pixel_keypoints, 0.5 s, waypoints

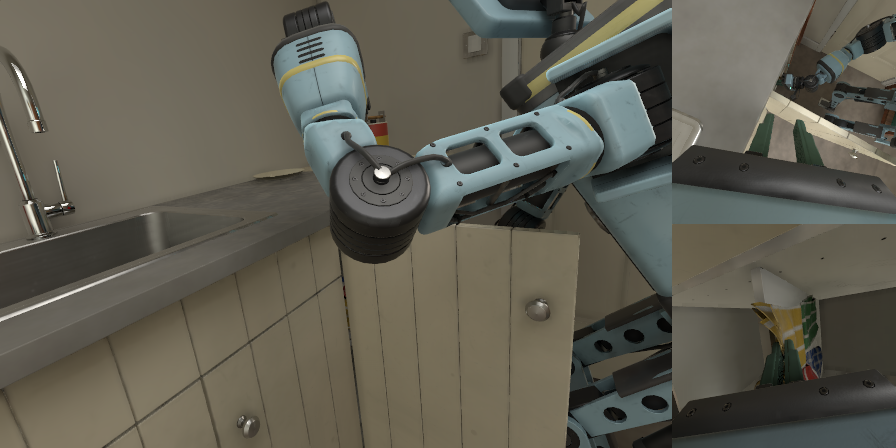R 99 253 971, -82 39 42, -47 -87 -11, 4. L 23 -129 647, 27 71 65, 92 0 -39, 28. Base. Camera 1064, -12 -96 -26

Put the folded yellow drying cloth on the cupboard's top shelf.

R571614504536642504533636505 L493302500523393500499396500 B500500500
